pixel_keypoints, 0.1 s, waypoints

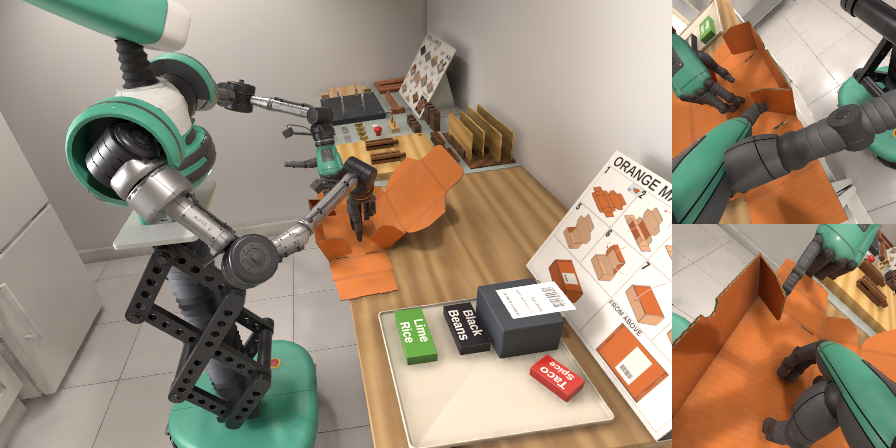R 59 18 1161, 13 90 41, -4 -41 91, 51, tips 15 13 124, 24 79 125, 6 80 125, -10 40 66, -21 39 60. L -27 -103 1328, 7 71 70, -19 -68 71, 76, tips 122 -1 31, 25 -144 95, 5 -40 64, -10 -38 59, -24 -37 54. Base. Camera 1549, -12 -83 -54

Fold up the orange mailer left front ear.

R516451505522522500520504506t500500500i500508501m501502501r500500500l500500500 L486404496487437497492467496t500500500i501499499m500500500r500500500l500500500 B500501500
